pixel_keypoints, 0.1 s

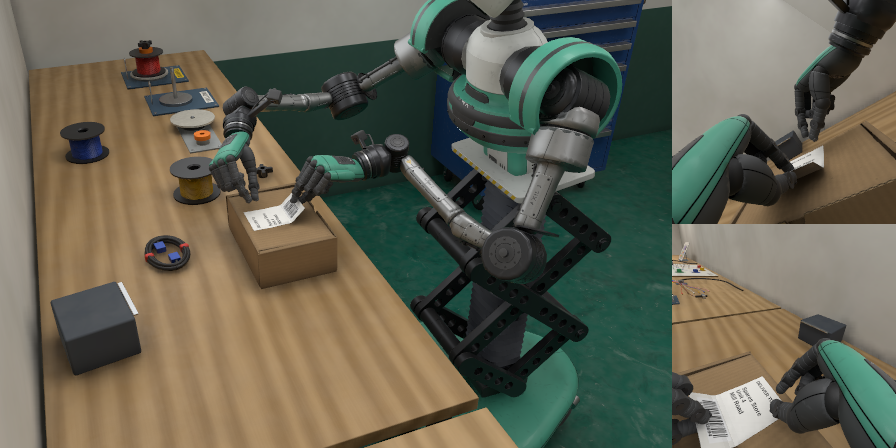R -170 -57 1340, 37 93 1, -50 21 -84, 0, tips 15 36 125, 16 58 125, 6 43 74, -10 40 66, -21 39 59. L -77 -50 1349, -65 74 15, 62 41 67, 0, tips 15 -40 124, 17 -51 125, 7 -45 63, -10 -43 56, -22 -41 51. Base. Camera 768, 0 -85 -52

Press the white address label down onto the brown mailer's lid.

R394386500420468501412471498t500500500i499500500m500500500r500500500l500500500 L500395502t501489496i502510496m500500500r500501500l500500500 B500500500
